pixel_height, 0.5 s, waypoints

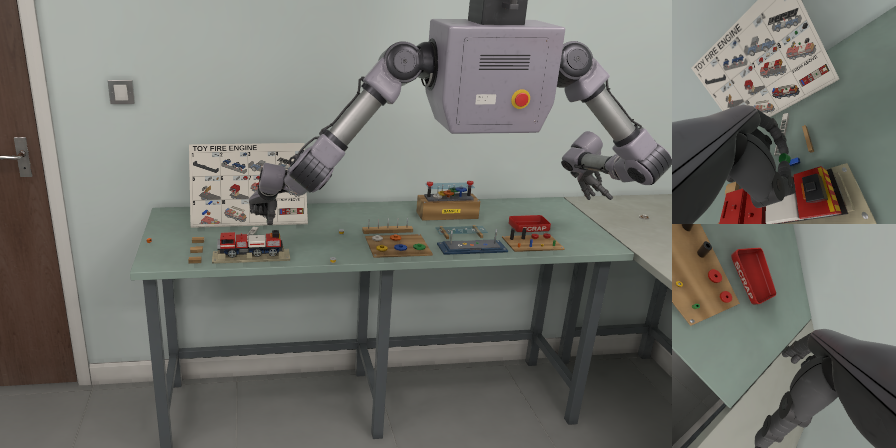R 897 742 2046, 63 76 -15, -14 30 94, 96, tips 15 -12 123, 26 105 124, 5 106 125, -16 106 122, -40 102 103. L -203 831 1959, 0 100 0, 37 0 -93, 2, tips 15 -33 108, 22 -57 109, 5 -44 65, -12 -41 57, -27 -38 53. Base. Camera 934, 1 39 92, 100 -2 0

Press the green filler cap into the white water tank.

R599194192500500500500t500500500i500500500r500500500 L255233082501500499498t501494498i499506497m500499498r500499499l500500499 B500500500
